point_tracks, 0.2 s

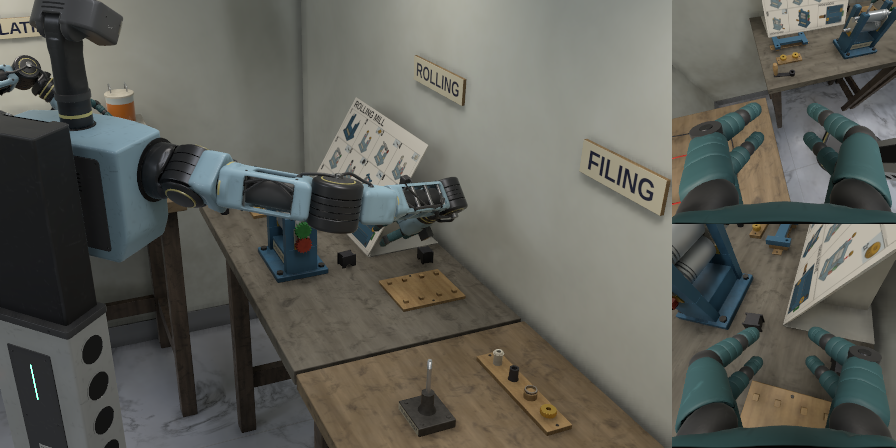R 128 16 1749, -44 32 84, 81 -25 52, 50, tips 19 -33 131, 19 33 131, -19 33 131, -19 -33 131. L -600 -253 1985, 77 54 34, 10 43 -90, 47, tips 19 32 131, 19 -31 131, -19 -31 131, -19 31 131. Base. Camera 1681, 0 -90 -44
0: (420.0, 212.8, 1.648)
1: (379.6, 234.3, 1.730)
2: (403.6, 226.4, 1.767)
3: (0.019, -0.033, 0.131)
4: (0.019, 0.033, 0.131)
5: (-0.019, 0.033, 0.131)
6: (-0.019, -0.033, 0.131)
10: (59.5, 96.2, 1.944)
11: (98.7, 128.5, 1.955)
12: (103.3, 120.3, 2.015)
13: (0.019, 0.032, 0.131)
14: (0.019, -0.031, 0.131)
15: (-0.019, -0.031, 0.131)
16: (-0.019, 0.031, 0.131)
base: (0.000, 0.000, 0.000)

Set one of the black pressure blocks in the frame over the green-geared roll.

0: (419.5, 225.3, 1.661)
1: (379.4, 246.1, 1.743)
2: (403.2, 238.0, 1.780)
5: (-0.019, 0.034, 0.131)
10: (61.4, 107.5, 1.957)
11: (100.3, 139.5, 1.968)
12: (104.8, 131.0, 2.028)
14: (0.019, -0.032, 0.131)
15: (-0.019, -0.032, 0.131)
16: (-0.019, 0.032, 0.131)
